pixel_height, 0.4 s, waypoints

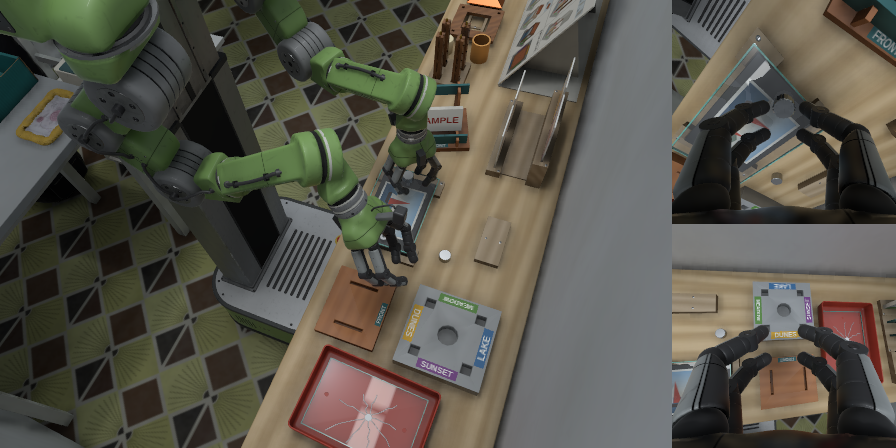R 18 795 367, 45 82 -35, -43 -15 -89, 32, tips 19 -24 147, 18 23 147, -18 24 147, -18 -23 147. L 65 935 643, 2 100 -5, 93 0 38, 32, tips 19 24 146, 18 -24 147, -18 -24 147, -18 24 147. Base. Camera 986, -10 86 50, 99 11 0

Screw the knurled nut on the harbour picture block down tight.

R397267190500500500501t500501500i500500500m500500500r500500500 L415174050501388500501t500500500i500500500m500500500r500500500 B500500500
